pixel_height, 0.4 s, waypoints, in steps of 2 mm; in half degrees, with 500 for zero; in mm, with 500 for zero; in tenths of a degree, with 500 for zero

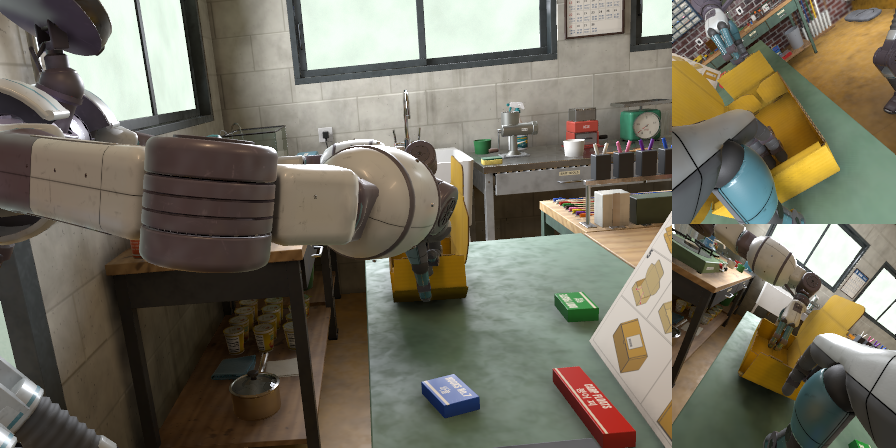R 135 364 1056, 6 96 27, 24 -27 93, 37, tips 21 15 154, 22 90 155, 9 54 93. L 171 435 1406, 0 100 4, 5 -4 100, 70, tips 21 -13 153, 30 -103 155, 6 -104 154. Base. Camera 1280, -2 23 97, 100 9 0

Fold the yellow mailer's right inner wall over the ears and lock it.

R426274455512500497480t500517500i501492500m501500500 L421264413505499500499t500500500i499500500m500500500 B500500500
